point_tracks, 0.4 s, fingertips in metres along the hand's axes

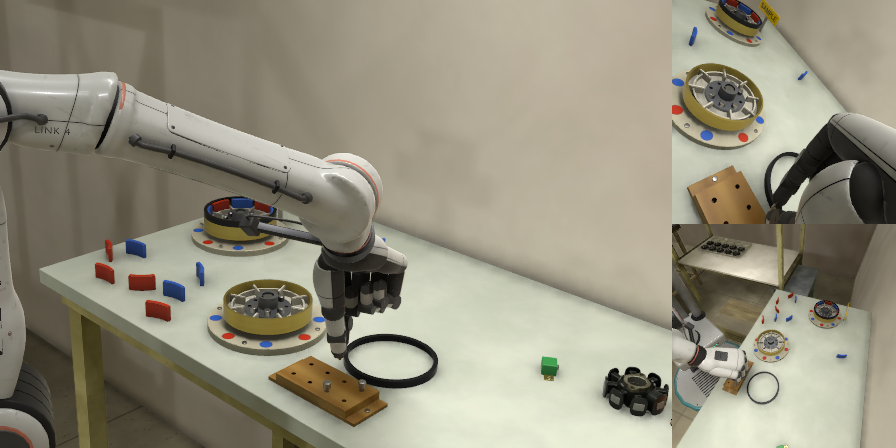R 7 158 1255, -3 93 37, 24 -35 90, 0, tips 21 53 176, 23 80 177, 9 62 94, -14 58 83, -30 58 75. Base. Camera 1544, 4 -93 -37
0: (343.6, 258.5, 1.210)
1: (338.5, 341.4, 1.246)
2: (342.0, 334.6, 1.264)
3 thumb: (0.021, 0.053, 0.176)
4 index: (0.023, 0.080, 0.177)
5 middle: (0.009, 0.062, 0.094)
6 ring: (-0.014, 0.058, 0.083)
7 little: (-0.030, 0.058, 0.075)
base: (0.000, 0.000, 0.000)

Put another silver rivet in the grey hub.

0: (309.0, 209.8, 1.264)
1: (303.7, 290.6, 1.299)
2: (310.0, 285.3, 1.316)
3 thumb: (0.022, 0.063, 0.173)
4 index: (0.024, 0.071, 0.174)
5 middle: (0.009, 0.063, 0.090)
6 ring: (-0.015, 0.060, 0.080)
7 little: (-0.030, 0.059, 0.072)
